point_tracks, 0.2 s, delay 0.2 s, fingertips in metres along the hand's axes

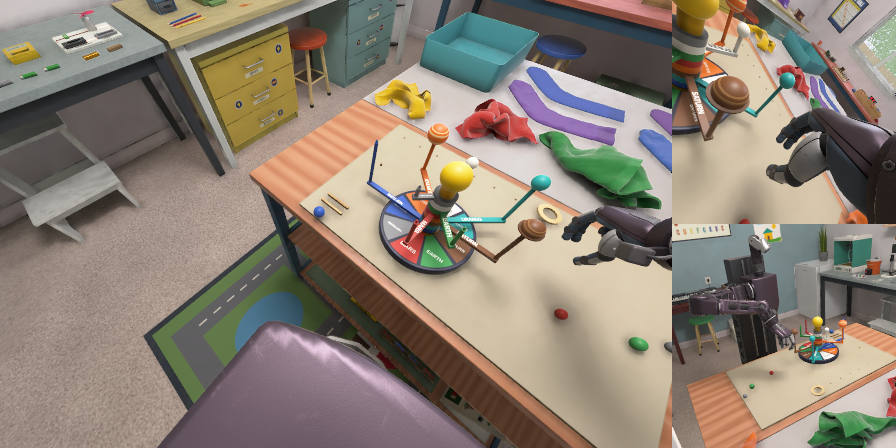R 389 38 407, 0 53 85, 24 -83 51, 30, tips 13 18 104, 20 61 105, 5 61 105, -8 34 56, -18 33 50. Base. Camera 510, 0 -53 -85
0: (656.5, 202.0, 0.305)
1: (580.3, 260.6, 0.394)
2: (572.5, 233.4, 0.420)
3 thumb: (0.013, 0.018, 0.104)
4 index: (0.020, 0.061, 0.105)
5 middle: (0.005, 0.061, 0.105)
6 ring: (-0.008, 0.034, 0.056)
7 little: (-0.018, 0.033, 0.050)
base: (0.000, 0.000, 0.000)

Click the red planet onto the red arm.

0: (655.2, 272.0, 0.329)
1: (582.5, 312.4, 0.418)
2: (577.0, 283.8, 0.443)
3 thumb: (0.013, 0.018, 0.105)
7 little: (-0.017, 0.033, 0.050)
